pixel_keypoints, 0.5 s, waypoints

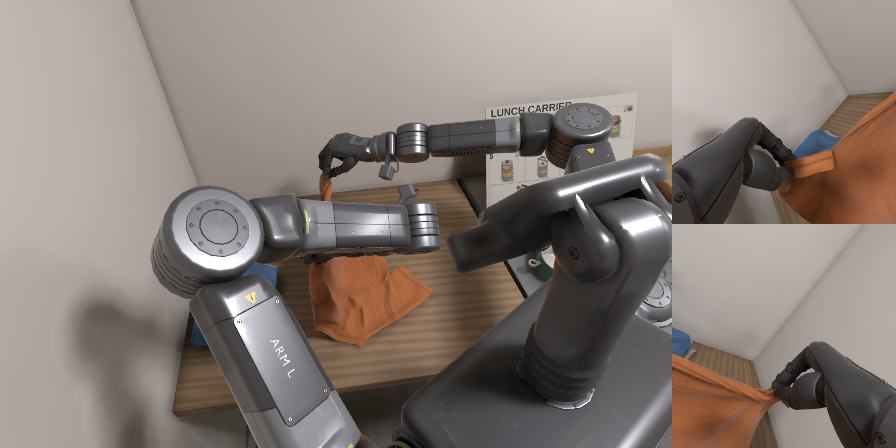R -21 -124 932, -48 49 73, -81 -56 -15, 0, tips 13 40 125, 23 45 124, 6 52 126, -10 43 56, -22 42 51. L -42 59 714, -37 57 74, 88 47 7, 0, tips 14 -36 125, 25 -47 125, 7 -50 126, -10 -43 56, -22 -41 51. Base. Camera 764, -4 -72 -69

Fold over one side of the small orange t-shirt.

R516375502494427502487419502t508546472i494483490m497478486r500500500l500500501 L500491503481551502472543502t504477491i496509497m498512493r500500500l500500500 B500500500
